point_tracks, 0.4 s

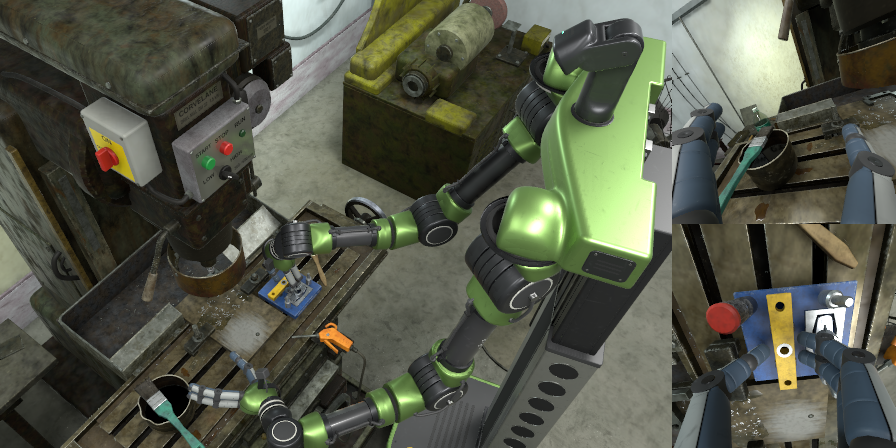R -144 158 1583, 4 66 75, 81 42 -40, 30, tips 0 -24 145, 12 23 146, -12 23 147. L -266 332 1289, -88 -37 31, 43 -31 85, 126, tips 0 75 145, 12 -74 147, -12 -74 147. Base. Camera 1355, 1 -64 -77
0: (277.5, 253.4, 1.493)
1: (275.3, 276.6, 1.593)
2: (289.5, 285.0, 1.573)
3: (0.000, -0.024, 0.145)
4: (0.012, 0.023, 0.146)
5: (-0.012, 0.023, 0.147)
10: (260.3, 397.8, 1.252)
11: (234.0, 356.0, 1.351)
12: (194.1, 391.2, 1.227)
13: (0.000, 0.075, 0.145)
14: (0.012, -0.074, 0.147)
15: (-0.012, -0.074, 0.147)
base: (0.000, 0.000, 0.000)

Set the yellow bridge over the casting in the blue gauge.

0: (277.6, 253.4, 1.493)
1: (279.0, 278.7, 1.588)
2: (285.9, 282.8, 1.578)
3: (0.000, -0.016, 0.145)
4: (0.012, 0.014, 0.147)
5: (-0.012, 0.014, 0.147)
10: (260.4, 397.7, 1.252)
11: (234.1, 356.0, 1.350)
12: (194.2, 391.2, 1.227)
13: (0.000, 0.076, 0.145)
